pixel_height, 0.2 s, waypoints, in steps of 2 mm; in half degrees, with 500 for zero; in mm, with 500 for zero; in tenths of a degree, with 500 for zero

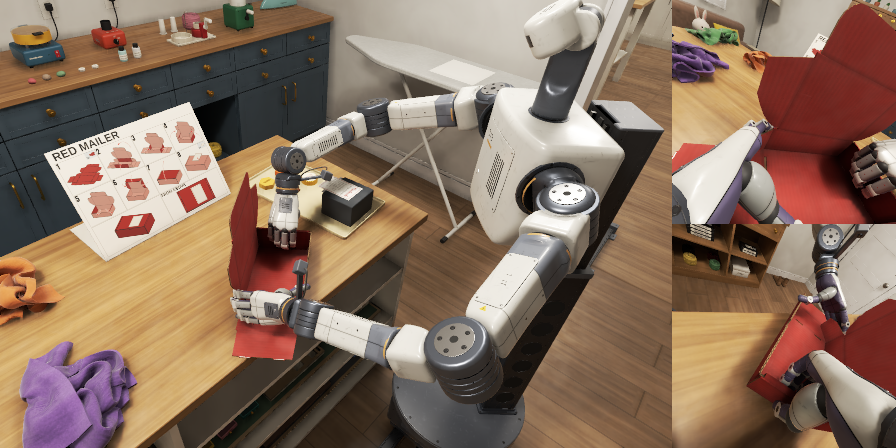R -78 829 935, 1 99 13, -5 13 -99, 9, tips 15 34 123, 21 58 124, 4 59 123, -12 59 120, -28 60 110. L -109 812 737, 0 52 85, 99 -11 7, 96, tips 18 37 106, 21 -129 107, 4 -131 108, -12 -132 104, -31 -125 83. Base. Camera 1683, 3 63 77, 100 -5 0

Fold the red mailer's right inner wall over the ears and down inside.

R290231442484499501501t500501499i500502500m500502500r500502500l500502500 L271291431499501504500t483492504i501500500m500501501r499501501l500499498 B500500500
